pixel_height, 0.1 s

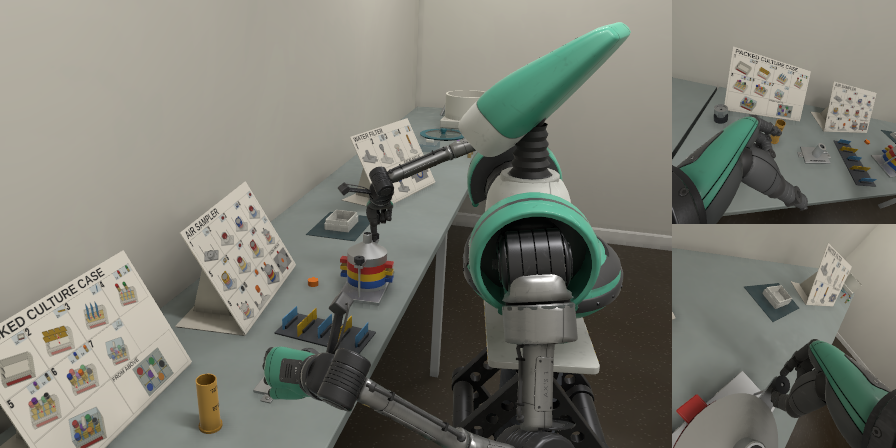R 104 699 1708, 0 100 1, 2 -1 100, 15, tips 14 26 125, 15 66 125, 7 45 62, -10 43 56, -22 42 51. L -64 586 878, 16 57 81, 98 1 -19, 68, tips 15 9 124, 15 -103 125, 6 -44 74, -10 -40 66, -21 -39 60. Base. Camera 828, 0 36 93, 100 1 0

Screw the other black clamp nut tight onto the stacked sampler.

R373233130501444499504t500497500i500505500m500499501r500500501l500500500 L300362242500500500499t500500500i500500500m500500500r500500500l500500500 B500500500
